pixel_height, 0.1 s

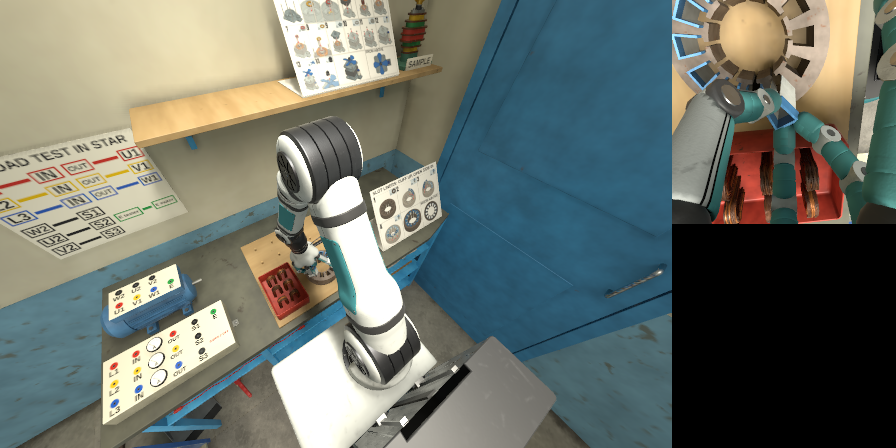R -92 774 457, 20 98 4, -38 12 -92, 16, tips 0 -17 146, 89 -29 145, 10 13 146, -8 12 146, -89 -29 145. Base. Camera 886, 0 75 66, 100 0 0

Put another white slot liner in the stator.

R311267109501500500485t500509495i499500500m500495498r501493497l500500500 B500500500
